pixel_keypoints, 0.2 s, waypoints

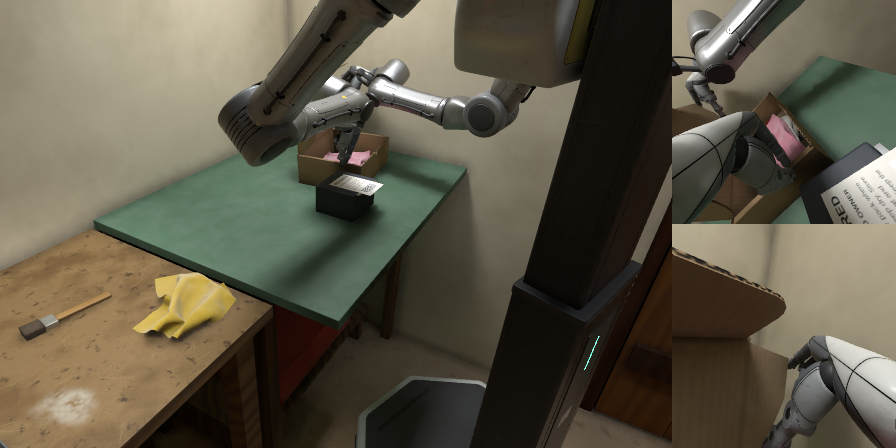R 15 -421 1459, -60 47 65, -11 -85 52, 71, tips 9 -10 133, 16 108 136, 7 47 80, -11 44 71. L 22 -172 1216, -15 82 56, -46 44 -77, 0, tips 17 -40 134, 17 -60 135, 7 -48 74, -11 -45 65. Base. Camera 1350, 3 -87 -50

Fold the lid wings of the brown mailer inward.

R525266502503321500500289503t500500500i500505498m500500500r500500500 L514343501505408501509404501t504487496i502513495m500500499r500500500 B500500500
